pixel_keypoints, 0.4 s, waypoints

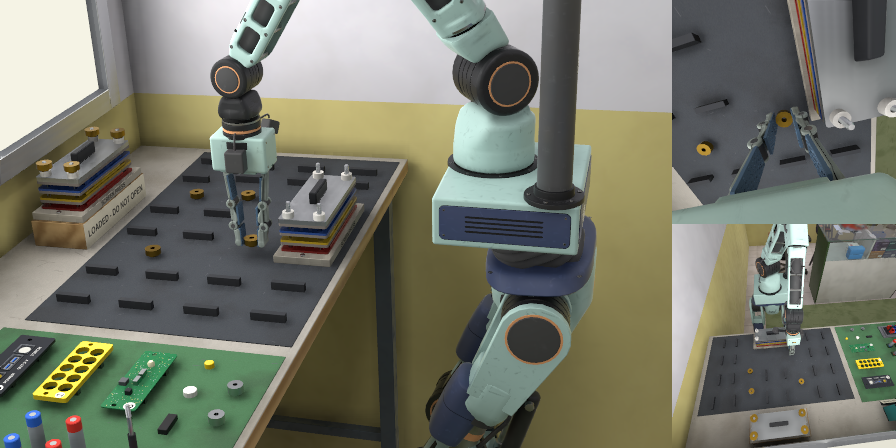R -145 15 1766, 5 91 41, 97 6 -25, 27. Base. Camera 776, -5 -91 -41

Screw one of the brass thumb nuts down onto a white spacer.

R411339478407440478428442479 B500500500
